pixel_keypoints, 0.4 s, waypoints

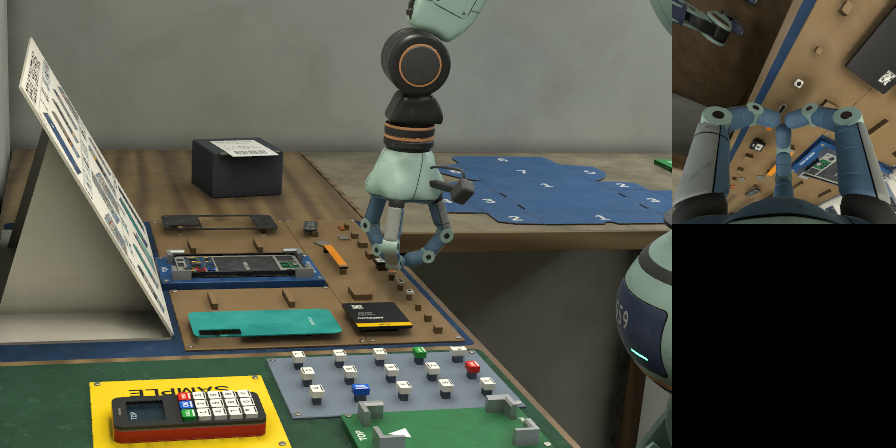R 76 53 1366, -6 96 26, -97 0 -24, 6, tips 0 -13 131, 9 5 130, -9 5 130. Base. Camera 435, 6 -96 -26

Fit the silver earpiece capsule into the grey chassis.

R570424500574567501549567500t500497501i505503503m497503502 B500501500
